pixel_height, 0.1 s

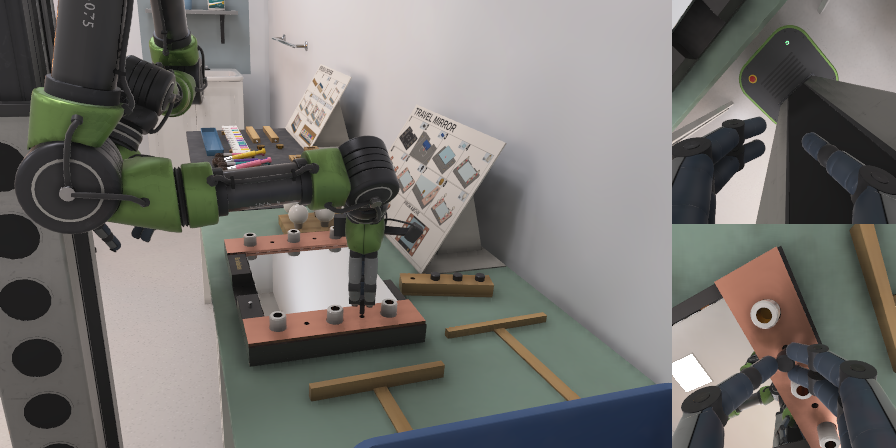R 53 426 774, 2 100 4, -8 4 -100, 8, tips 0 -14 145, 12 11 146, -12 10 146. L -320 354 815, 4 100 1, -54 3 -84, 33, tips 0 25 145, 12 -24 147, -12 -24 146. Base. Camera 505, 1 37 93, 100 -3 0

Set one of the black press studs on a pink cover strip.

R361297073501500500492t500509497i500492497m500493497 L127235151500500500499t500500500i500499500m500500500 B500500500
